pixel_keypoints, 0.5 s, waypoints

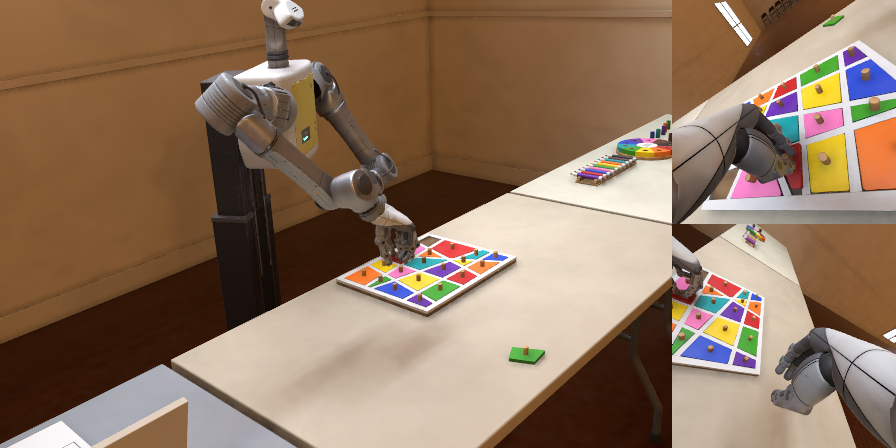R 148 84 1731, 7 93 35, 93 -18 31, 23, tips 15 31 134, 26 70 135, 7 70 135, -11 43 71. L 185 85 2129, 7 93 35, -91 -9 40, 5, tips 17 -39 135, 26 -59 136, 6 -61 135, -11 -44 70. Base. Camera 892, -7 -93 -35

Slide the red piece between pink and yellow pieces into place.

R557481500552552501566548499t500501500i500500500m500500500r500500499 L558480498557536498563536499t501495499i499502499m500502499r500500498 B500500500
